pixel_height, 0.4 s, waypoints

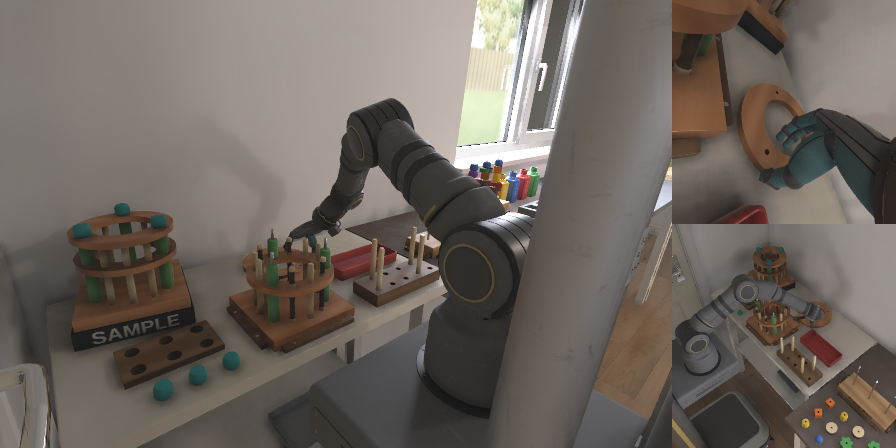R -77 416 870, -2 100 7, -98 -4 21, 41, tips 13 12 105, 21 66 106, 6 65 105. Base. Camera 442, 1 34 94, 100 -3 0

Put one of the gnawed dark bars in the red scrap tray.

R297203181497500499503t500499500i499501500m500503500 B500500500
